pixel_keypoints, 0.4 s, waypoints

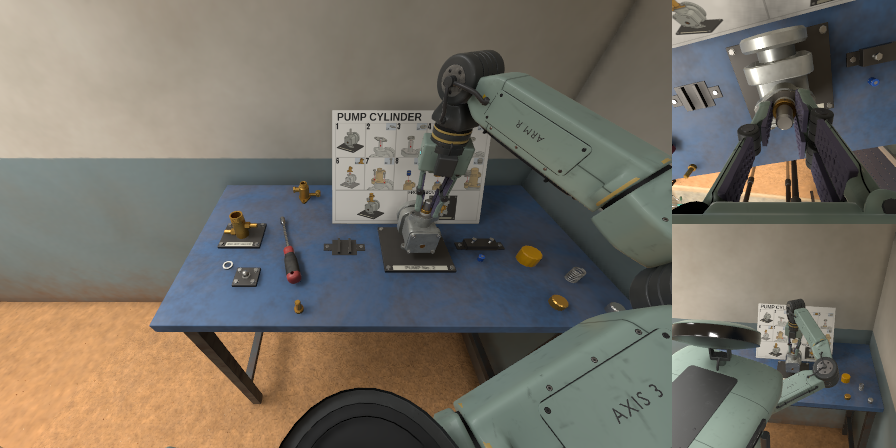R 201 -44 548, 0 72 69, 98 16 -16, 22. Base. Camera 494, 0 -73 -69

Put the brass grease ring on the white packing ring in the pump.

R606395502577467503603472500
